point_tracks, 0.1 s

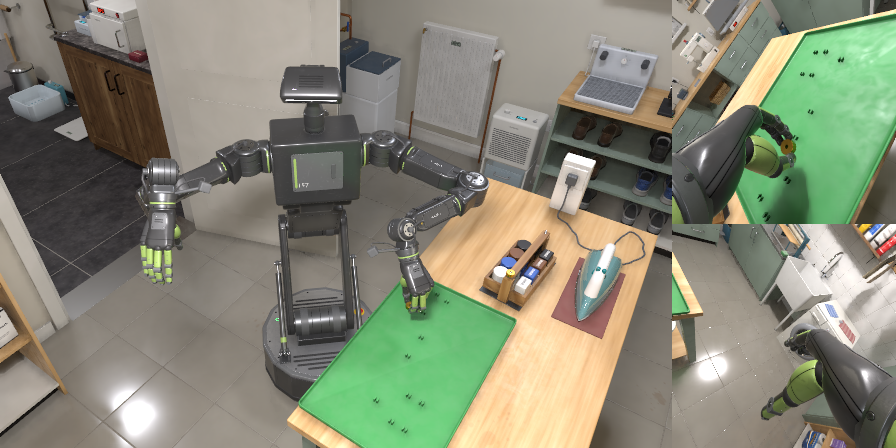R -399 94 1306, 0 76 64, -4 64 -76, 96, tips 15 -12 123, 21 106 124, 4 106 125, -13 107 122, -28 104 102. L 213 230 1523, 0 76 65, -42 -59 69, 18, tips 15 -30 124, 24 -63 125, 6 -62 125, -10 -42 56, -22 -42 51. Base. Camera 1256, 0 -77 -64
0: (161.9, 224.1, 1.228)
1: (178.5, 245.5, 1.350)
2: (165.4, 278.6, 1.261)
3: (0.015, -0.012, 0.123)
4: (0.021, 0.106, 0.124)
5: (0.004, 0.106, 0.125)
6: (-0.013, 0.107, 0.122)
7: (-0.028, 0.104, 0.102)
10: (413.6, 274.0, 1.445)
11: (406.2, 298.8, 1.536)
12: (413.1, 308.0, 1.510)
13: (0.015, -0.030, 0.124)
14: (0.024, -0.063, 0.125)
15: (0.006, -0.062, 0.125)
16: (-0.010, -0.042, 0.056)
17: (-0.022, -0.042, 0.051)
base: (0.000, 0.000, 0.000)

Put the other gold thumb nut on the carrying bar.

0: (164.5, 220.1, 1.231)
1: (180.5, 242.2, 1.353)
2: (167.6, 274.8, 1.263)
10: (415.1, 271.7, 1.449)
11: (408.7, 298.6, 1.534)
12: (413.0, 304.2, 1.518)
13: (0.017, -0.040, 0.121)
14: (0.023, -0.057, 0.123)
15: (0.006, -0.059, 0.124)
17: (-0.021, -0.042, 0.051)
base: (-0.036, 0.032, 0.000)
